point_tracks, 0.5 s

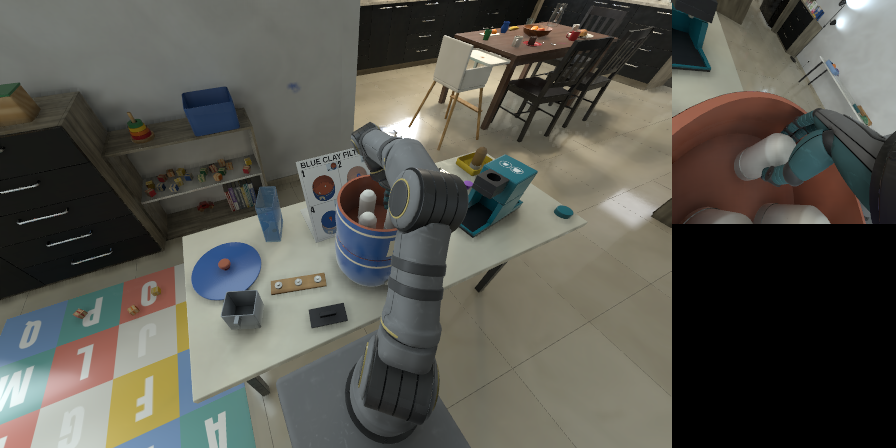R 169 -39 736, 0 67 74, 83 42 -38, 43, tips 12 11 105, 17 68 105, 2 66 106. Base. Head -25 48. Camera 780, 0 -67 -74
0: (403.7, 174.3, 0.647)
1: (385.2, 204.5, 0.748)
2: (405.7, 213.5, 0.724)
3: (0.012, 0.011, 0.105)
4: (0.017, 0.068, 0.105)
5: (0.002, 0.066, 0.106)
base: (0.000, 0.000, 0.000)
head: (-0.436, 0.838)

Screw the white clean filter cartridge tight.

0: (403.9, 173.9, 0.648)
1: (383.2, 211.4, 0.729)
2: (407.3, 205.8, 0.745)
3: (0.013, 0.006, 0.105)
4: (0.017, 0.072, 0.105)
5: (0.003, 0.073, 0.105)
